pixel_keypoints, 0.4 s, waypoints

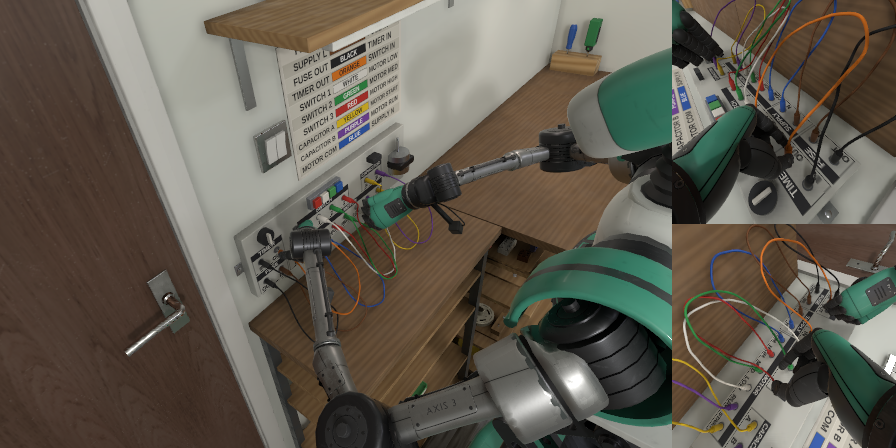R 95 -27 1052, -22 -11 97, -80 59 -12, 8, tips 15 31 125, 16 64 126, 7 43 74, -10 40 66, -22 40 59. L -109 68 986, -70 23 68, -64 24 -73, 0, tips 13 -36 124, 16 -58 126, 7 -44 66, -10 -41 59, -22 -41 54. Base. Camera 831, -9 -77 -63

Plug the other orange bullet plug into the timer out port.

R556488500542477500535485501t500501499i501500500m500500500r500500500l500500500 L480523508441541508448538508t504475490i505524489m500499497r500499498l500499498 B500500500
